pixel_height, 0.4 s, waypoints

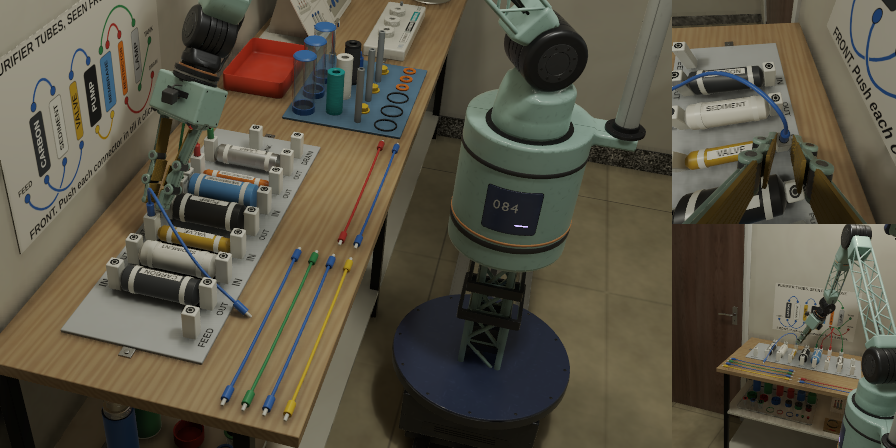R -308 974 1403, -29 87 -41, -83 -2 55, 24. Base. Camera 1075, 3 59 81, 100 -5 0

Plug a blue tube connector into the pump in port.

R179185126490516482500
